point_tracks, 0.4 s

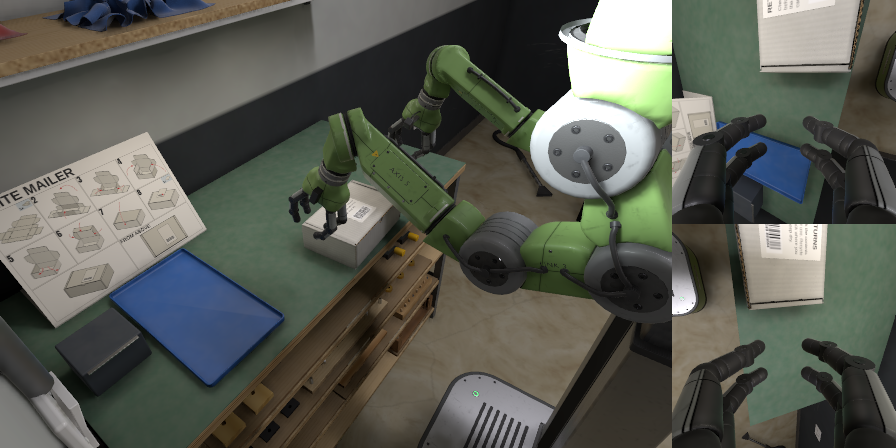R 187 -200 1098, -25 62 75, -78 -59 23, 40, tips 18 -28 146, 18 28 147, -18 28 147, -18 -28 146. L -51 -6 887, -30 58 76, 77 62 -17, 40, tips 18 28 146, 18 -28 147, -18 -28 147, -18 28 147. Base. Camera 727, -4 -78 -62
0: (422.7, 112.0, 1.008)
1: (413.8, 154.7, 1.091)
2: (395.6, 142.5, 1.105)
3: (0.018, -0.028, 0.146)
4: (0.018, 0.028, 0.147)
5: (-0.018, 0.028, 0.147)
6: (-0.018, -0.028, 0.146)
10: (327.5, 184.2, 0.796)
11: (322.2, 228.7, 0.882)
12: (301.4, 211.7, 0.892)
13: (0.018, 0.028, 0.146)
14: (0.018, -0.028, 0.147)
15: (-0.018, -0.028, 0.147)
16: (-0.018, 0.028, 0.147)
base: (0.000, 0.000, 0.000)

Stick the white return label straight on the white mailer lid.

done
